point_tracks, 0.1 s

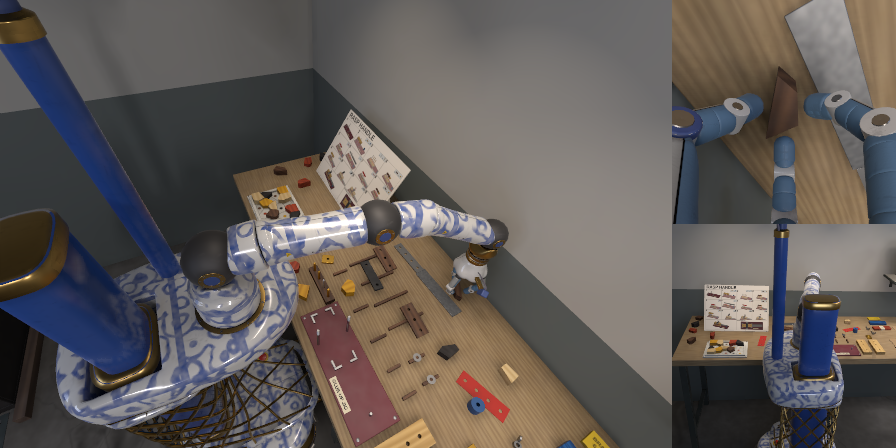R 378 193 943, -4 67 74, -88 -37 29, 35, tips 0 -26 146, 22 13 147, -22 13 147. Base. Camera 842, 4 -68 -74
0: (471.3, 263.0, 0.855)
1: (466.0, 289.3, 0.935)
2: (448.1, 281.6, 0.951)
3: (0.000, -0.026, 0.146)
4: (0.022, 0.013, 0.147)
5: (-0.022, 0.013, 0.147)
base: (0.000, 0.000, 0.000)

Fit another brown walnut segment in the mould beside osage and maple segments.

0: (470.8, 263.7, 0.857)
1: (464.3, 289.3, 0.939)
2: (449.2, 282.8, 0.952)
3: (0.000, -0.022, 0.146)
4: (0.018, 0.011, 0.147)
5: (-0.017, 0.010, 0.147)
